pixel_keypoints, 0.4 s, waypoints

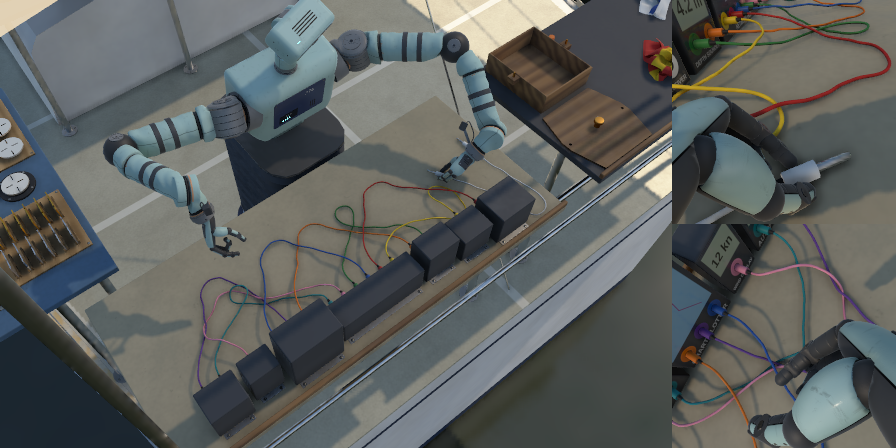R -253 57 1647, 88 29 37, -41 86 31, 18, tips 13 18 105, 13 61 105, 5 36 62. L 336 -158 2010, -51 25 82, 40 -78 49, 8, tips 14 -24 104, 13 -54 106, 6 -36 62. Base. Camera 1628, -3 -54 -84

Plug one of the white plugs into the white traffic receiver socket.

R359512500406520499400542501t500500500i500500500m500500499 L629406501604422500602428502t499495500i500507500m500500500 B500501500
